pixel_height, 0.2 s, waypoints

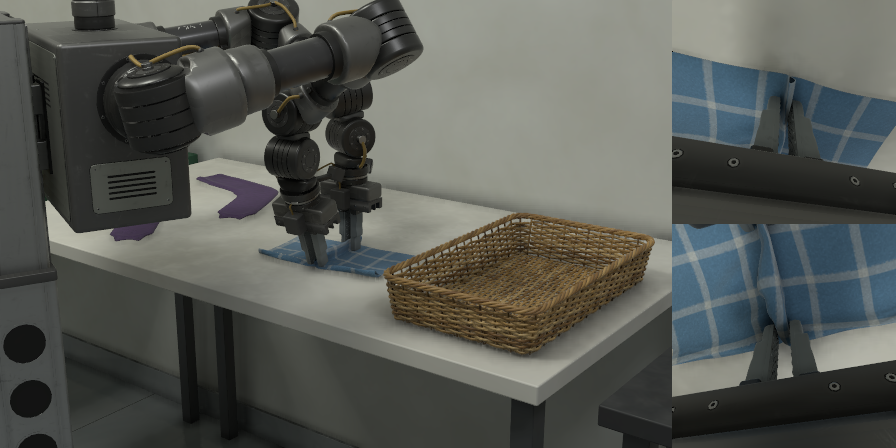R -44 574 1717, 18 95 26, 82 1 -58, 14. L 19 576 1806, -1 100 1, 82 1 -58, 10. Base. Camera 590, 0 29 96, 100 2 0

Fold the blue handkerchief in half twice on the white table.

R315256017500500500495 L349242015499500500495 B500500500
